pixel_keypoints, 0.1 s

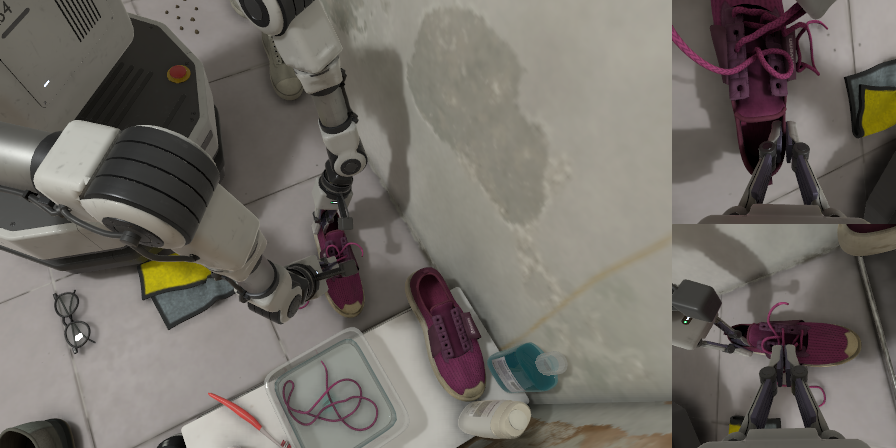R -13 84 862, 38 -14 91, 35 94 0, 2. L -37 6 961, -26 64 72, -94 1 -35, 3. Camera 947, 5 -40 -91

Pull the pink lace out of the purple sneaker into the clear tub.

R466583499491554499494565499 L496448500480502501487502499
